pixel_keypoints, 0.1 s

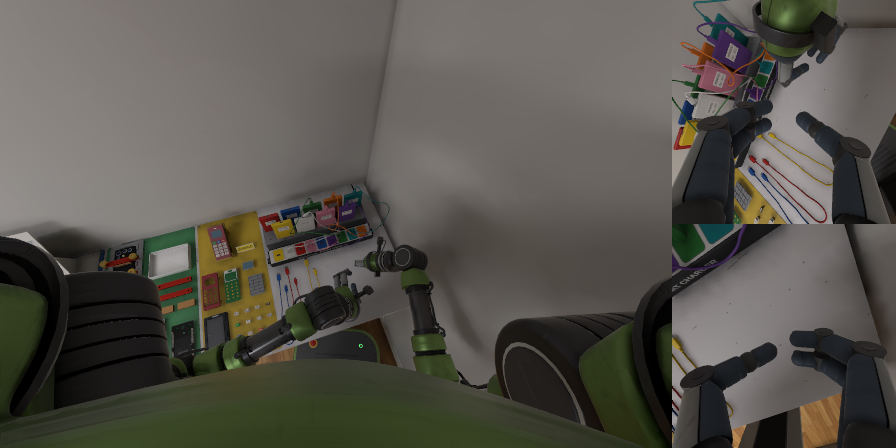R 131 155 905, -2 27 96, 100 8 0, 12, tips 0 -15 129, 12 14 130, -12 14 130. L 43 179 772, 14 -29 95, 52 83 18, 26, tips 0 22 146, 12 -21 147, -12 -21 147. Base. Head 3 62. Camera 953, 0 -47 -88

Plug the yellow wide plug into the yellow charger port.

R541555501529561500541562501t500500500i500499500m500499500 L509618501517594502509573500t500500500i500500500m500500500 B488527528
